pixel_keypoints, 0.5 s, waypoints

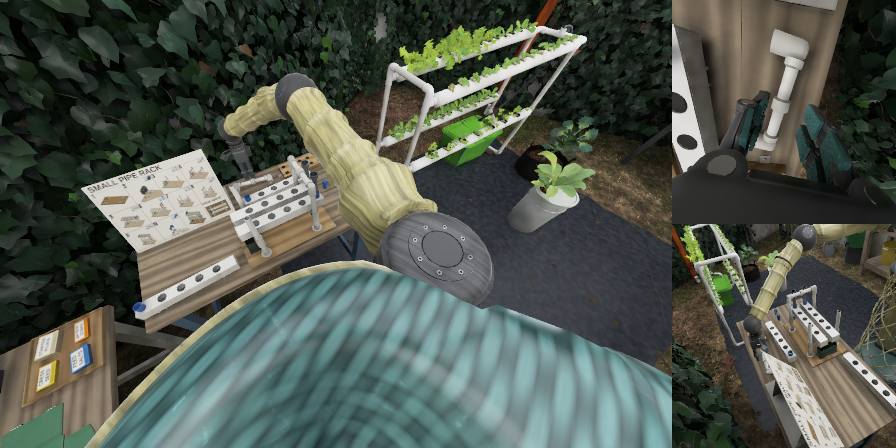R -436 -260 1111, 0 55 83, -38 -77 51, 47. Base. Camera 855, -1 -56 -83

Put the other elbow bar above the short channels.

R408406546417440541415427541 B500500500
